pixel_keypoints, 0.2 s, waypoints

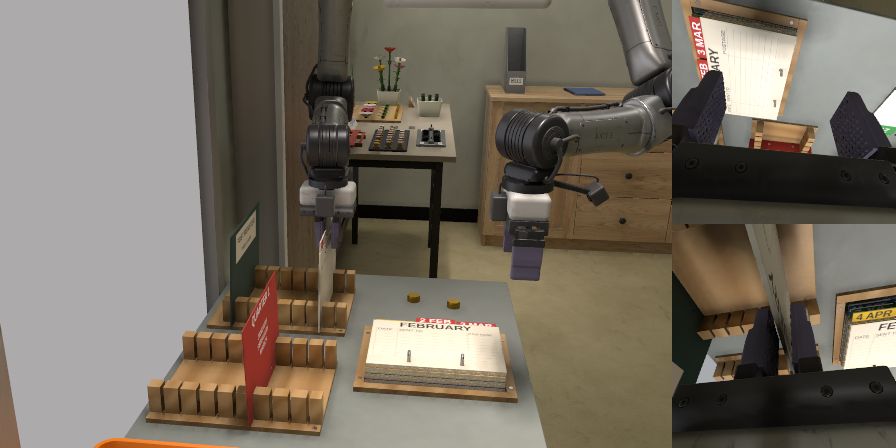R -14 27 1306, 0 95 32, 99 4 -12, 15. L 264 47 1027, 0 94 33, -12 32 -94, 94. Camera 593, 0 -95 -32

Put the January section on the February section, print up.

R491426500483520500499522500 L690427500
